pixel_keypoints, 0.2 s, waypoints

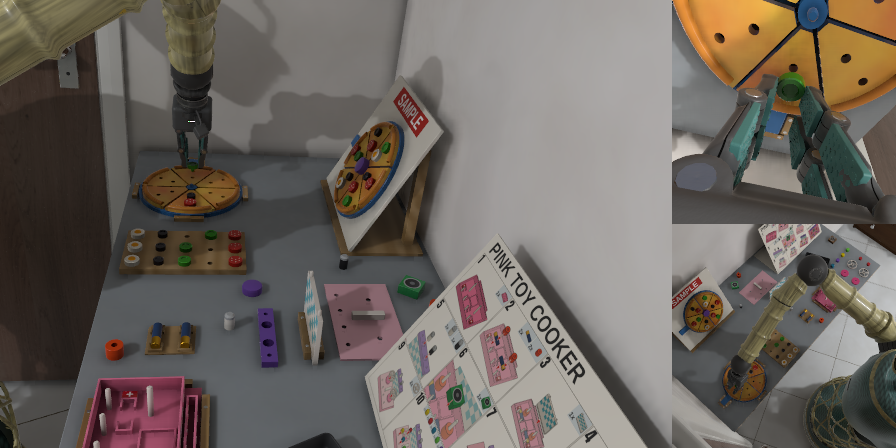R -323 -158 1431, -15 67 73, -98 -3 -18, 23. Camera 683, 11 -86 -50

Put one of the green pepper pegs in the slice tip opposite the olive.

R357342503365404503350404504
